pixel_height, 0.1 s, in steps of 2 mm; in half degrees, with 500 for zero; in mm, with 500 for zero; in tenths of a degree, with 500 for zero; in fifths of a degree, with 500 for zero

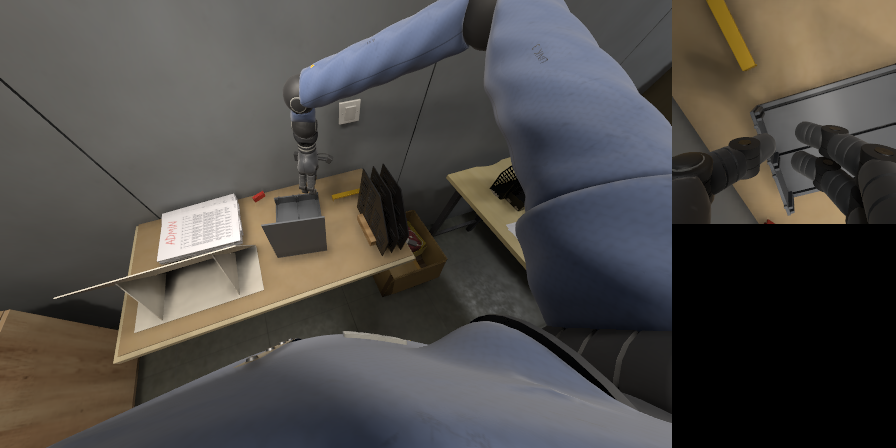R -98 657 622, -1 100 2, -19 1 -98, 16, tips 0 -19 176, 15 20 178, -15 18 178. Base. Head -5 56. Camera 1729, 0 83 55, 100 0 0

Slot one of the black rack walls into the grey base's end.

R321181554498525500496t500503499i500498499m500497499 B500500500
